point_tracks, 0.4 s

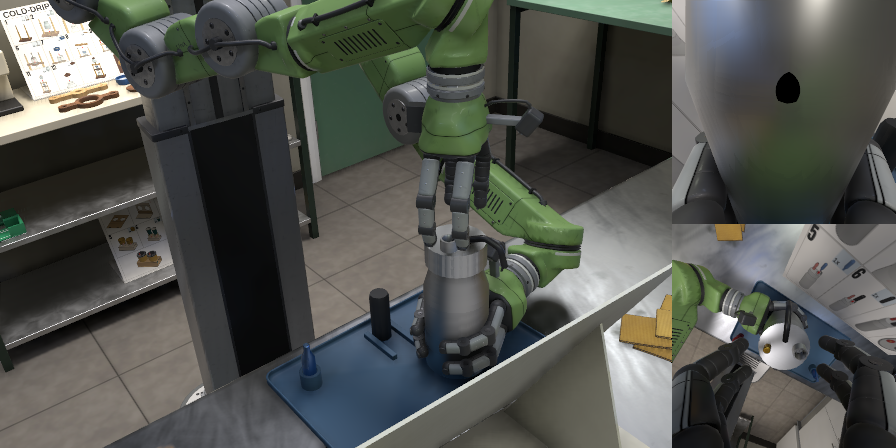R 139 -10 818, 9 86 50, -37 49 -79, 78, tips 18 -47 146, 18 47 146, -18 47 146, -18 -48 147. L 124 156 883, -72 51 -47, -66 -33 67, 31, tips 19 26 144, 18 -21 143, -18 -21 143, -18 22 143. Base. Camera 638, -9 -86 -50
0: (454.6, 117.5, 0.758)
1: (464.7, 195.2, 0.856)
2: (444.8, 236.1, 0.779)
3: (0.018, -0.047, 0.146)
4: (0.018, 0.047, 0.146)
5: (-0.018, 0.047, 0.146)
6: (-0.018, -0.048, 0.147)
10: (493.8, 294.3, 0.939)
11: (419.3, 338.7, 0.900)
12: (450.1, 356.8, 0.866)
13: (0.019, 0.026, 0.144)
14: (0.018, -0.021, 0.143)
15: (-0.018, -0.021, 0.143)
16: (-0.018, 0.022, 0.143)
base: (0.000, 0.000, 0.000)

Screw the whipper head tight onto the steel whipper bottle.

0: (455.6, 130.6, 0.765)
1: (465.7, 206.1, 0.863)
2: (445.6, 247.7, 0.786)
5: (-0.018, 0.048, 0.146)
10: (493.5, 294.4, 0.939)
11: (423.5, 341.6, 0.894)
12: (445.1, 354.3, 0.871)
13: (0.018, 0.001, 0.134)
14: (0.018, -0.001, 0.139)
15: (-0.018, 0.009, 0.131)
16: (-0.018, -0.009, 0.132)
